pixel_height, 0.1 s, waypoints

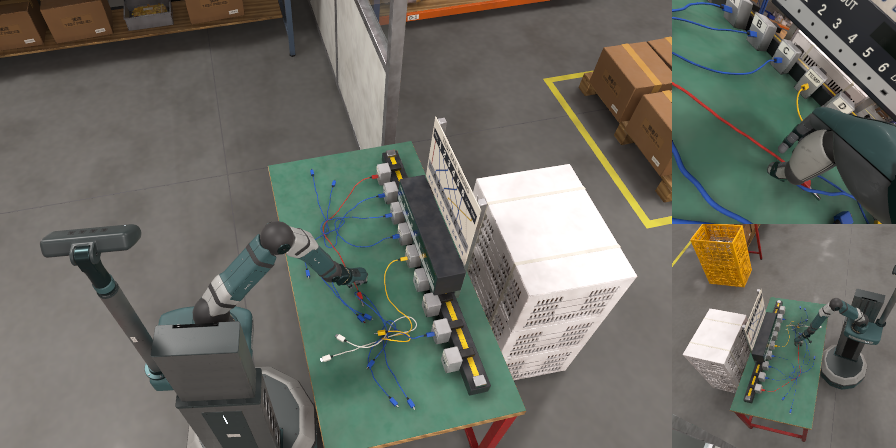R 37 1855 1116, -5 100 7, 92 2 38, 9, tips 15 31 125, 15 65 125, 6 44 74. Base. Camera 1874, -2 80 60, 100 2 0

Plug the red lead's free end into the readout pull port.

R354283019500501500492t499506500i500494500m500500499 B500500500
